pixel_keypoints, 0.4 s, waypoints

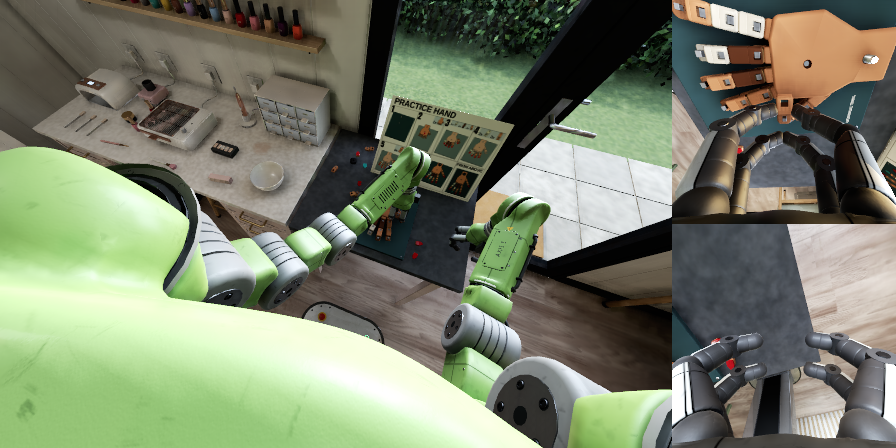R 427 88 737, 0 45 89, 77 57 -29, 41, tips 18 -28 130, 18 29 131, -18 29 130, -18 -27 131. L 235 -36 826, 11 50 86, 48 -78 40, 12, tips 18 14 146, 18 -14 146, -18 -6 145, -18 4 145. Base. Camera 790, 0 -44 -90

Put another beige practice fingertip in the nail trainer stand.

R650516500621532497635544503t500506500i500492500m500492500r500506500 L580465492574495484570498495t500479490i500529484m500528483r500472482 B500500500
